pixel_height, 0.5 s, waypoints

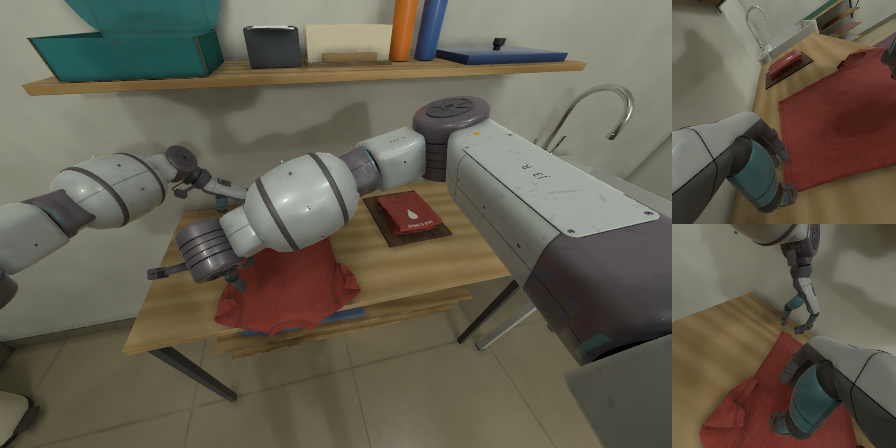R -247 499 346, -1 100 0, -21 0 98, 50, tips 21 23 153, 30 93 154, 6 93 155. L -340 530 605, -1 100 0, -91 -1 -40, 39, tips 22 -28 153, 30 -88 154, 6 -87 154. Base. Camera 593, 0 68 73, 100 0 0

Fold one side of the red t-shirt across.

R223291078500500500500t500500500i500500501m500500500 L241218056501525499501t500500500i500500500m500500500 B500500500
